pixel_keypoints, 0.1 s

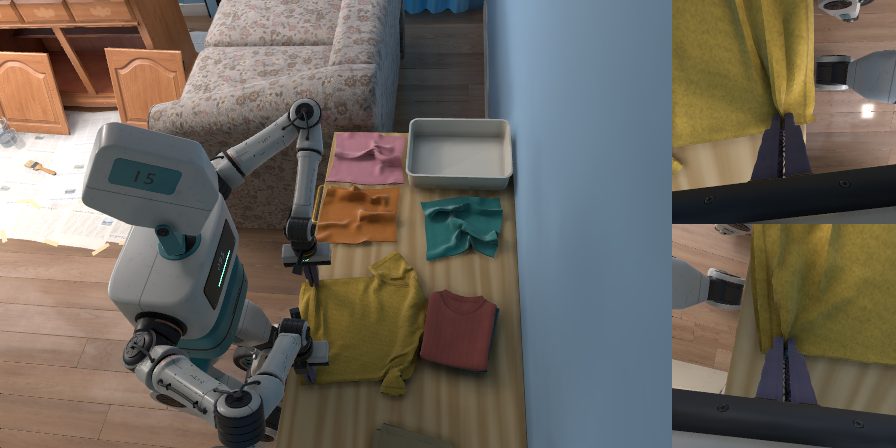R -67 400 1558, 11 60 80, 99 -6 -10, 3. L -64 167 1733, 11 59 80, -99 6 9, 3. Base. Camera 1493, -11 -60 -79

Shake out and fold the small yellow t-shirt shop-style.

R467691484470720485476720486 L471542486474577486480577487 B500500500
